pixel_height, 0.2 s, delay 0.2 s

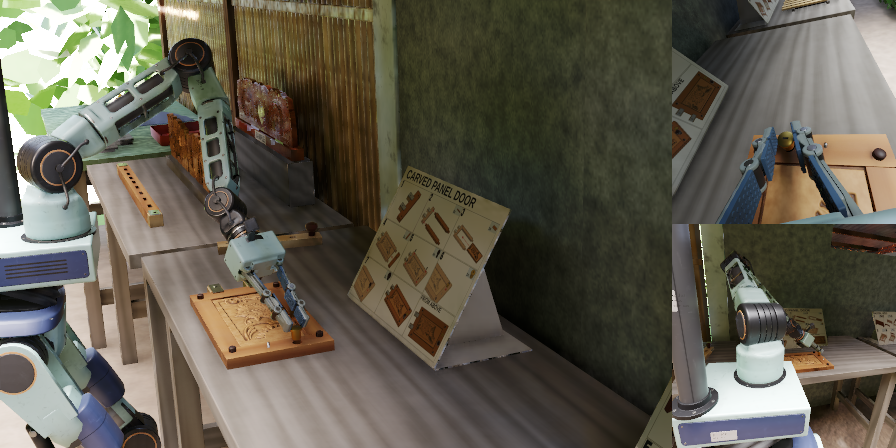R -112 620 1641, 46 58 -67, -83 0 -56, 23. Base. Camera 686, -1 26 96, 100 5 0

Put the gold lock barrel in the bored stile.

R292321056500500500490 B500500500
